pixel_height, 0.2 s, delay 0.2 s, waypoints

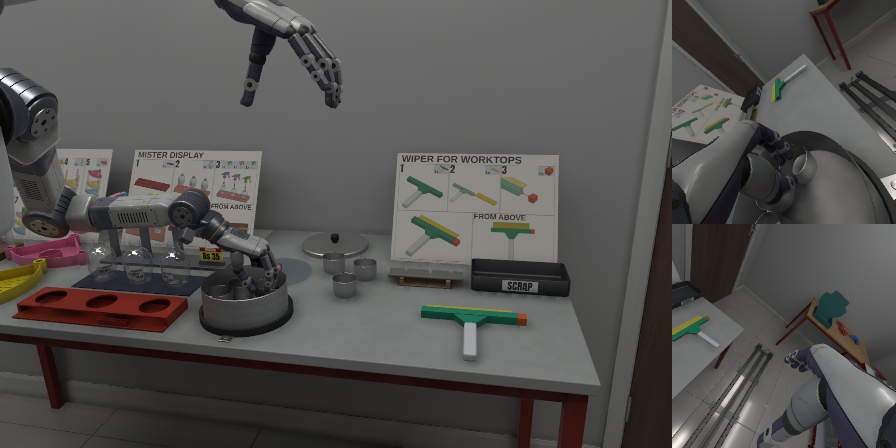R -63 75 734, 0 100 0, 98 0 -20, 96, tips 15 -12 123, 21 106 124, 4 106 125, -13 107 122, -28 104 102. L -184 510 1087, 19 98 0, -98 19 7, 19, tips 15 -29 124, 24 -63 126, 7 -63 125, -10 -42 58, -22 -41 52. Base. Camera 583, -1 33 95, 100 4 0

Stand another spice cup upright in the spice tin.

R289096508 L289260114500500500507t500502500i500496500m500495500r500501506l500501505
